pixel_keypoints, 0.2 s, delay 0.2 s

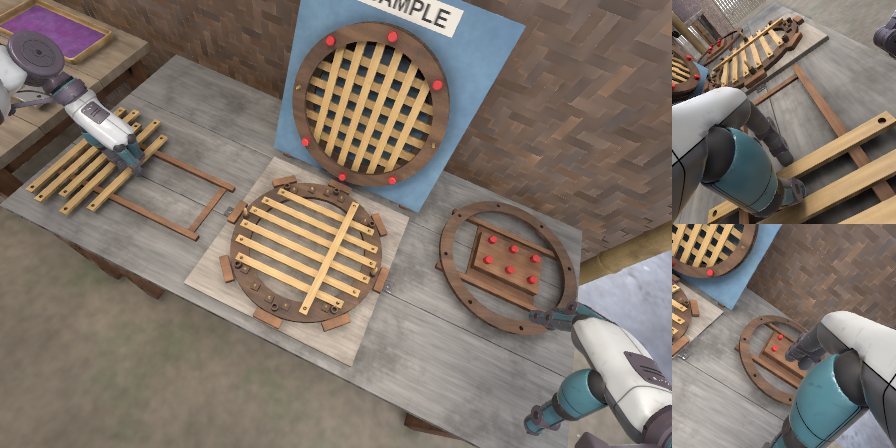R 279 195 457, -14 47 87, 37 -79 48, 119, tips 21 -14 152, 30 130 154, 6 130 155. L -491 -141 803, -6 50 87, -91 -38 15, 4, tips 29 -41 154, 30 -81 155, 7 -50 81. Base. Camera 729, 13 -47 -87

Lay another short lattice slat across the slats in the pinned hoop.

R779697499698795499706641499t500500500i500500500 L268355500292409499298412501t499494500i501506500m500500500 B500500500
